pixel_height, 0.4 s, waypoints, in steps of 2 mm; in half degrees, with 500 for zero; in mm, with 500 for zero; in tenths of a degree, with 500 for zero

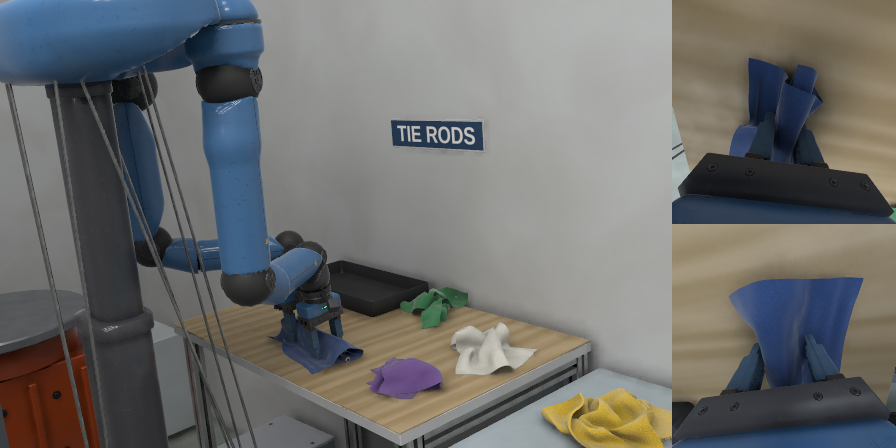R -83 667 1708, 8 99 6, -80 10 -59, 55. L -154 666 1809, 0 100 0, 80 0 59, 27. Base. Camera 1544, -2 22 98, 100 9 0

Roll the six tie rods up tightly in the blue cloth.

R324349437500500500512 L298333439500500500496 B500500500
